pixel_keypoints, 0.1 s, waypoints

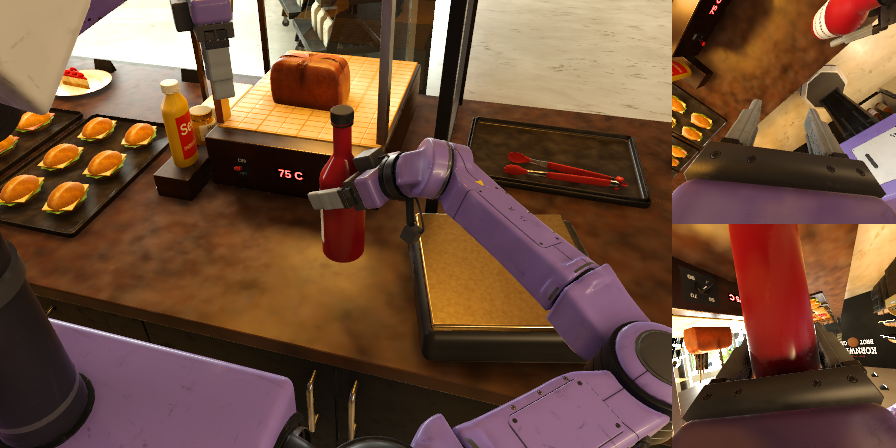R -3 -60 841, -69 6 72, -61 51 -61, 77. L -169 -210 749, 2 78 63, 33 59 -74, 62. Camera 728, -1 -78 -63

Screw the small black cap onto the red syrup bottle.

R634421464589414471555447483 L351150503372295503363263503
